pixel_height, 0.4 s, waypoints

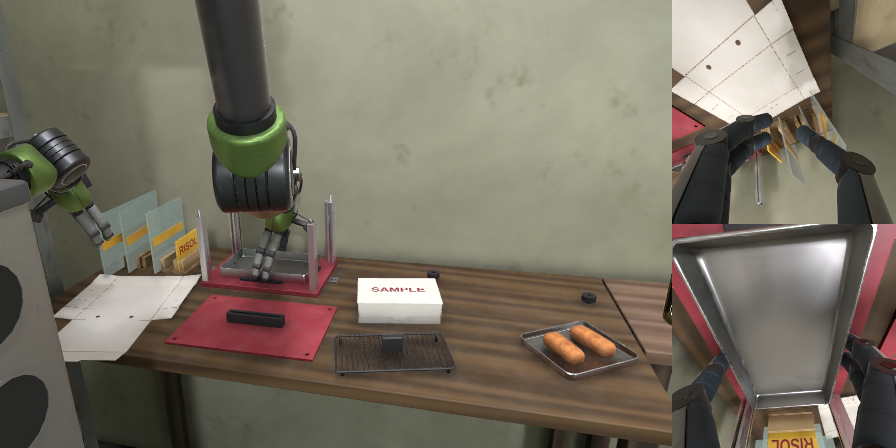R -156 452 1055, -22 97 6, -25 0 -97, 120, tips 0 -68 145, 12 69 146, -12 69 147. L -492 334 937, 7 89 45, -76 -24 60, 26, tips 0 22 146, 12 -21 147, -12 -21 147. Base. Camera 488, -1 33 94, 100 2 0

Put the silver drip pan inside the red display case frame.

R271241082499510507470t500521503i500484503m500484503 L094232154t500500500i500500500m500500500 B500500500
